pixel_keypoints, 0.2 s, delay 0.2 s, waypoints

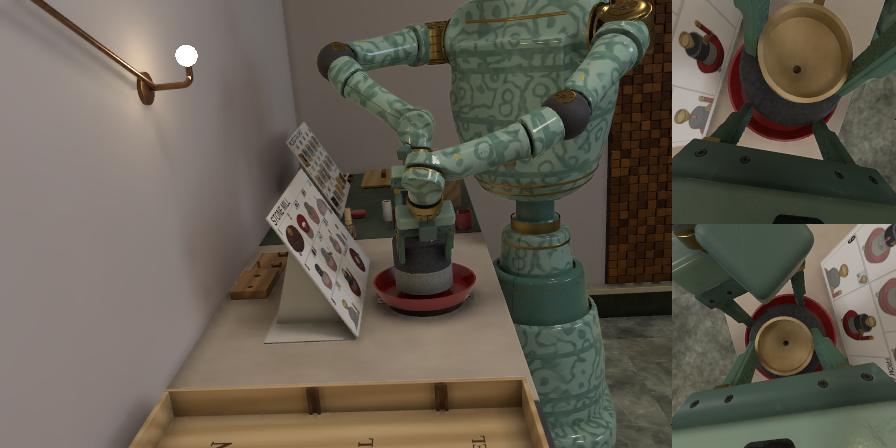R 178 -4 1370, 2 99 -14, -98 4 20, 71. L 184 62 1329, 9 75 66, 99 -10 -2, 84. Base. Camera 603, -10 -95 -30

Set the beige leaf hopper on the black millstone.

R580408499607489498557493500 L587478494615539496560548495 B500500500
